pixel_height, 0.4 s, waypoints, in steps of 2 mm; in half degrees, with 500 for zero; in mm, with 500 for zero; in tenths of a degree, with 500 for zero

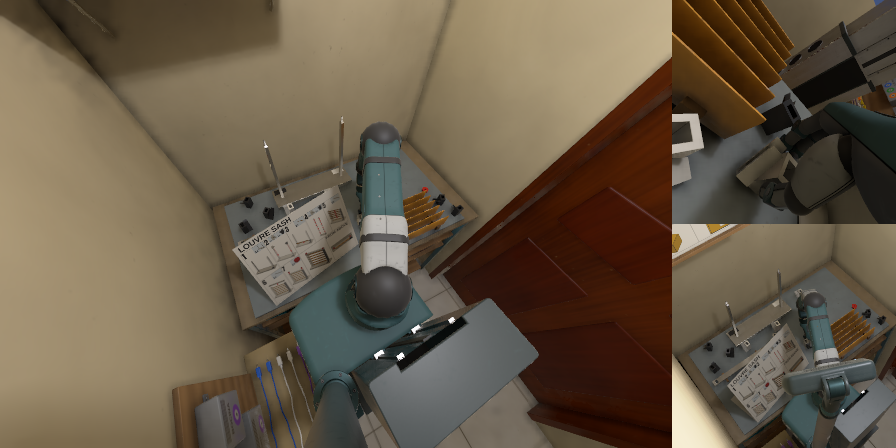R 115 865 545, -21 98 -5, 23 0 -97, 28, tips 15 26 124, 23 69 125, 6 68 125. Base. Camera 1695, 0 86 51, 100 0 0

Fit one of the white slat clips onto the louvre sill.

R360209439511481514485t501511497i499495499m500494498 B500500500
